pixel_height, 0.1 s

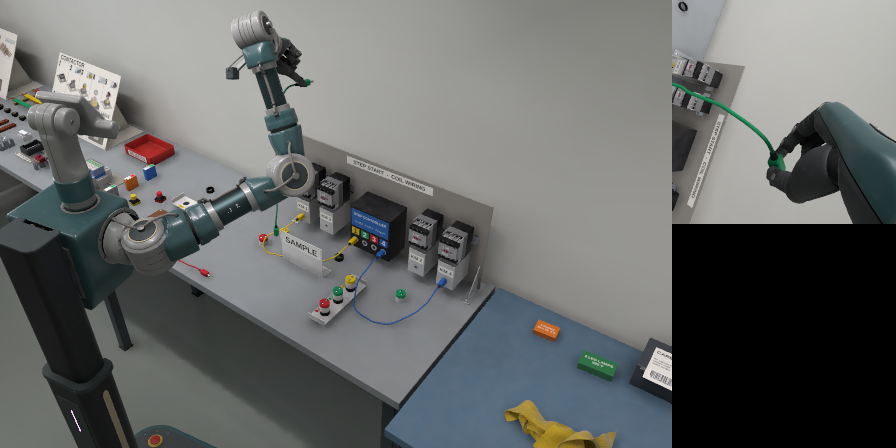R -96 639 1423, 70 71 11, -33 18 93, 4, tips 18 33 124, 17 58 126, 7 45 62, -10 43 55, -22 42 50. Base. Camera 1255, -1 61 80, 100 2 0

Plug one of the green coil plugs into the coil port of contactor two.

R300080616500500500496t502514496i500486495m500500500r500500500l500500500
